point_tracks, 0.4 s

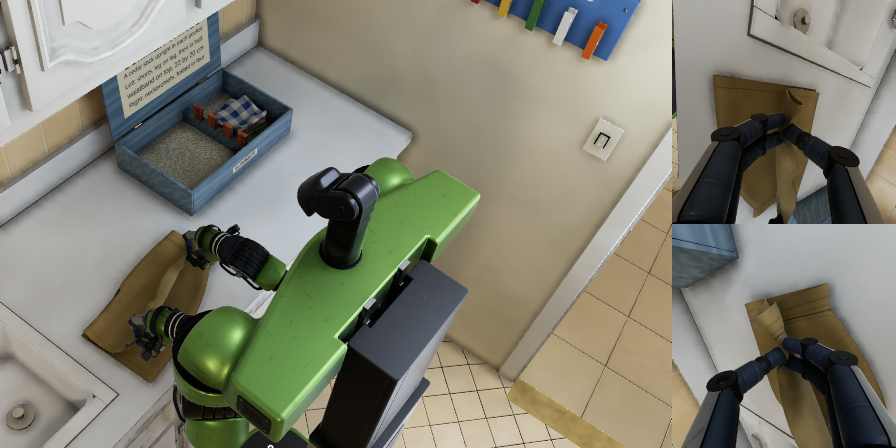R -359 72 1773, -55 23 80, 55 82 15, 0, tips 0 -7 143, 12 7 144, -12 7 145. L -434 250 1582, -62 30 72, -67 -69 -28, 0, tips 0 6 143, 12 -7 145, -12 -7 145. Base. Camera 1539, 15 -62 -77
0: (211.0, 242.0, 1.677)
1: (188.7, 248.6, 1.771)
2: (193.4, 255.1, 1.774)
3: (0.000, -0.007, 0.143)
4: (0.012, 0.007, 0.144)
5: (-0.012, 0.007, 0.145)
10: (164.1, 324.3, 1.495)
11: (136.8, 332.2, 1.579)
12: (143.5, 338.0, 1.585)
13: (0.000, 0.006, 0.143)
14: (0.012, -0.007, 0.145)
15: (-0.012, -0.007, 0.145)
base: (0.000, 0.000, 0.000)

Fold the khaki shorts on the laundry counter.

0: (221.2, 255.1, 1.697)
1: (193.8, 257.0, 1.784)
2: (198.3, 263.3, 1.790)
3: (0.000, -0.003, 0.141)
4: (0.012, 0.005, 0.144)
5: (-0.012, 0.004, 0.144)
10: (179.0, 343.7, 1.524)
11: (146.5, 346.0, 1.601)
12: (152.7, 351.9, 1.609)
13: (0.000, 0.002, 0.141)
14: (0.012, -0.002, 0.143)
15: (-0.012, -0.002, 0.143)
